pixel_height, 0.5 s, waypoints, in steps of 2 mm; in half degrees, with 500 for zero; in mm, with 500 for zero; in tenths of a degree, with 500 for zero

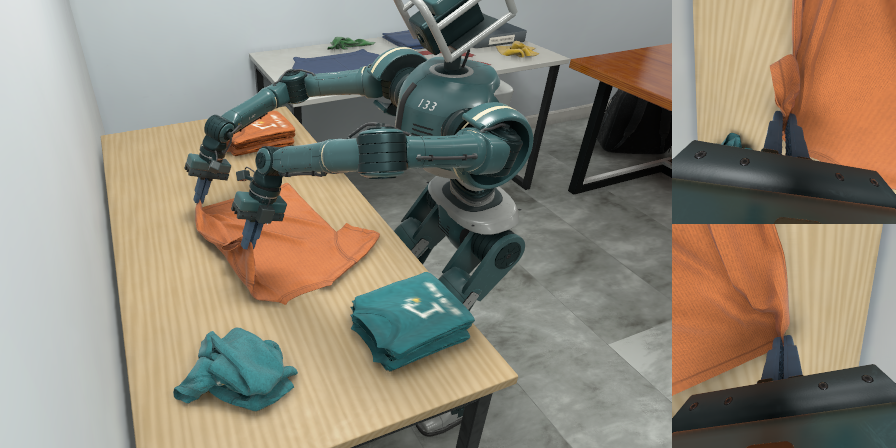R -382 786 1251, -35 92 -19, -80 -40 -44, 3. L -204 739 980, -32 93 -18, 82 37 44, 6. Base. Camera 1619, 0 57 82, 100 0 0

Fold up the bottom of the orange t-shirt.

R205197414496500508498 L261244432495499507501 B500500500
